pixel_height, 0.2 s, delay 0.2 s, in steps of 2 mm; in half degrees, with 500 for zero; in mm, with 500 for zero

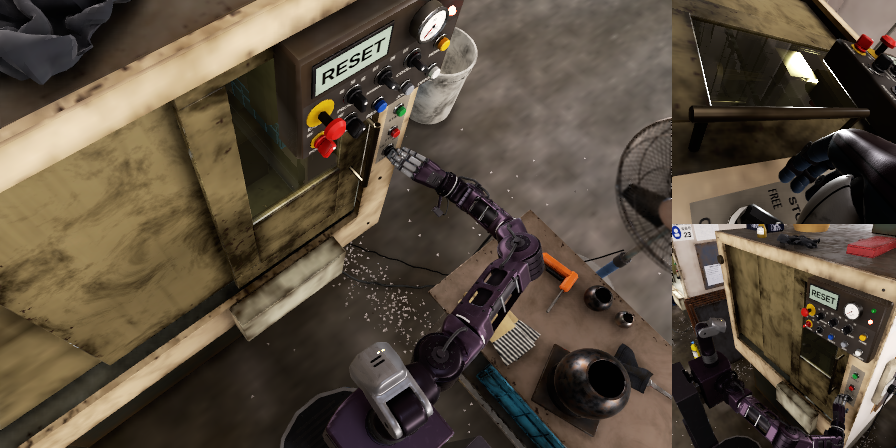R 231 1139 724, -67 18 72, -58 -74 -35, 62, tips 13 2 105, 18 76 105, 4 77 105, -11 77 102, -23 78 91. Camera 2289, 5 90 43, 100 -6 0

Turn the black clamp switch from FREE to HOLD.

R419180575500500500501t500500500i500500500m500500500r500500500l500500500
